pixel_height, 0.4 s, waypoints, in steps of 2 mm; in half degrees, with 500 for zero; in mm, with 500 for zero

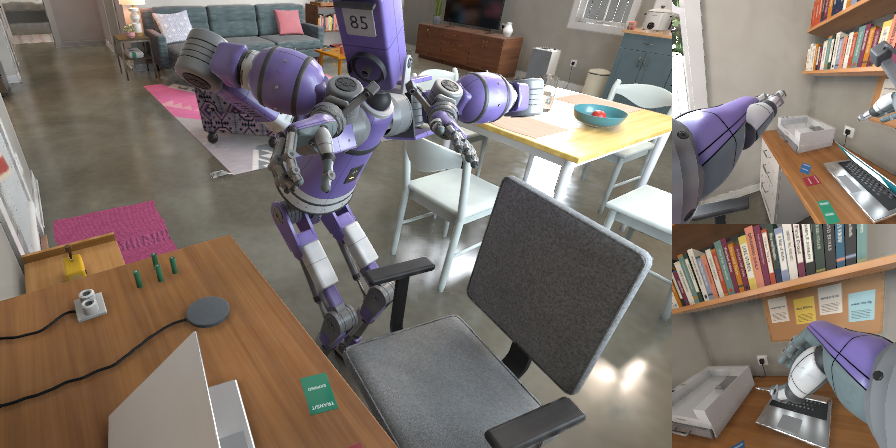R -31 294 601, 15 60 -79, -84 -35 -42, 36, tips 15 21 124, 21 72 126, 4 72 125, -12 73 122. L 175 332 762, -52 64 -57, -41 40 82, 30, tips 54 -104 75, 27 -143 97, 4 -154 101, -17 -145 97. Camera 1472, 1 52 85, 100 -3 0

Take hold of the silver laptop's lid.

R286233554515517521495t500502500i500498500m500498500r500499500 L397208527514515472501t501501500i500500500m500500500r500500500
